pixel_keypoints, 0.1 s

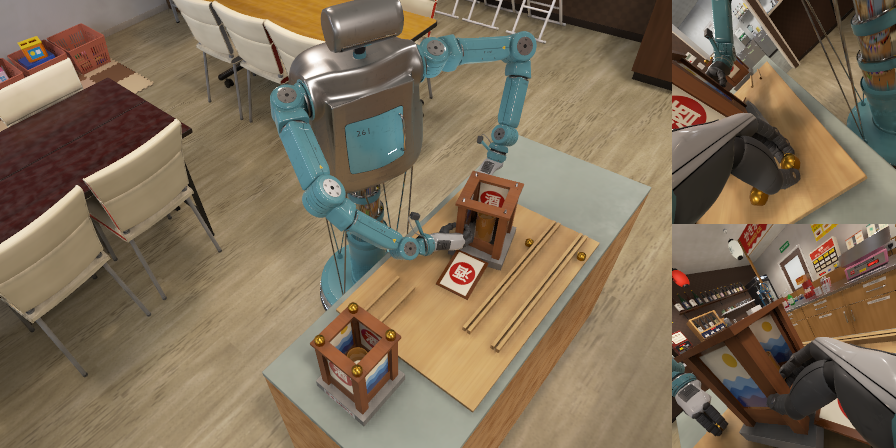R 380 10 1552, 48 -40 78, 87 30 -38, 18, tips 16 29 124, 21 62 125, 4 63 126. L 504 -104 1788, 9 68 72, 62 -61 50, 17, tips 15 -32 124, 24 -64 125, 7 -63 125. Base. Camera 2101, -10 -68 -73

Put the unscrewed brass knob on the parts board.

R610529500618502498626505502t503520494i500487495m500493498 L645416500643452498640457502t501496499i499503499m500502499 B500500500
